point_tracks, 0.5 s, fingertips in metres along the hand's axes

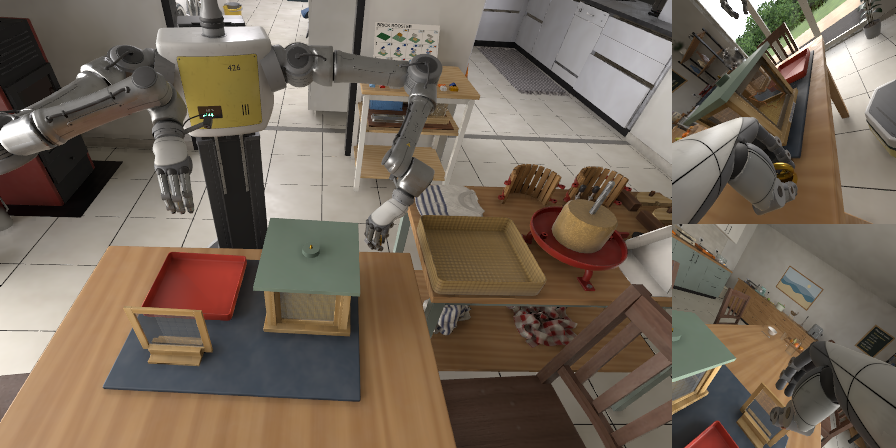R -333 -45 828, 3 92 40, 28 37 -89, 24, tips 15 30 135, 25 71 135, 6 71 135, -11 71 131. L 124 54 1119, -2 79 61, 82 -34 46, 15, tips 16 -32 133, 25 -61 135, 7 -64 135, -11 -58 131. Base. Camera 859, 6 -75 -66
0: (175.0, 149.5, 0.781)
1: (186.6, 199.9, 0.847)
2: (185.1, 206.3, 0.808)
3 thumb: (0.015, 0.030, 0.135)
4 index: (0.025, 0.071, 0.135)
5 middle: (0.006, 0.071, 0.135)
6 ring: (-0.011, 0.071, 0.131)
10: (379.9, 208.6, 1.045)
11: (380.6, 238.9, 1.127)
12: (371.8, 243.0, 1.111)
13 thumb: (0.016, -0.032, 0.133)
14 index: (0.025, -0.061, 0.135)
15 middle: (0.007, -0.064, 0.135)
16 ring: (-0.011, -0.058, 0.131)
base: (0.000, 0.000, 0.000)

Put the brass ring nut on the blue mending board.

0: (174.9, 149.6, 0.780)
1: (186.6, 199.9, 0.847)
2: (185.1, 206.4, 0.808)
5 middle: (0.006, 0.070, 0.135)
10: (379.0, 227.2, 1.082)
11: (376.3, 254.3, 1.167)
12: (371.2, 256.8, 1.157)
13 thumb: (0.016, -0.038, 0.132)
14 index: (0.024, -0.056, 0.134)
15 middle: (0.007, -0.062, 0.135)
16 ring: (-0.011, -0.059, 0.131)
